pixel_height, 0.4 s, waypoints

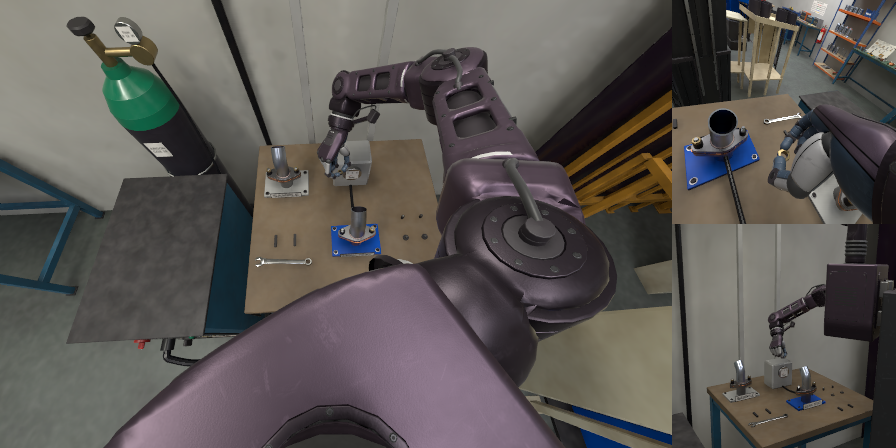R 11 549 387, 26 92 -29, -74 0 -67, 4, tips 15 26 90, 15 48 92, 5 37 57, -8 35 50, -18 34 46. Base. Head -32 66. Camera 735, 0 91 41, 100 0 0

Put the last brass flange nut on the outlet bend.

R334186184500463500497t500502499i500497498m500500499r500499501l500500500 B500500500 E501500
